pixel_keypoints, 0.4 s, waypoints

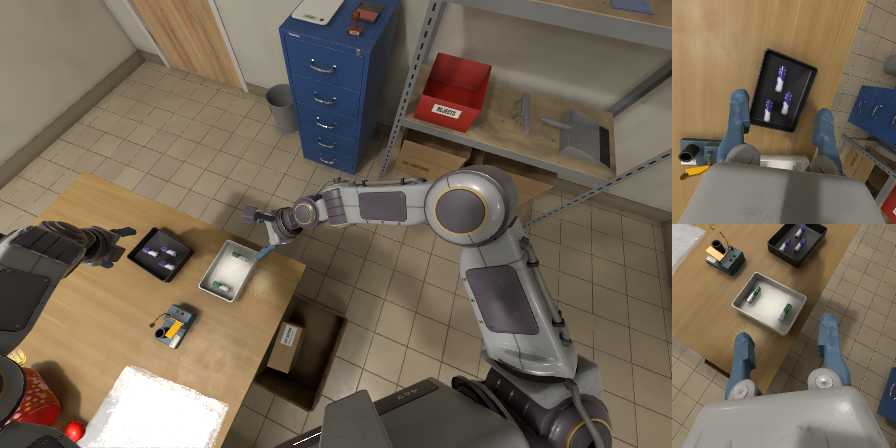R -186 32 550, -79 33 52, -28 -95 17, 72. L -522 56 554, -30 13 95, 42 -87 25, 72. Base. Camera 674, 0 -39 -92

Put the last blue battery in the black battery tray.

done
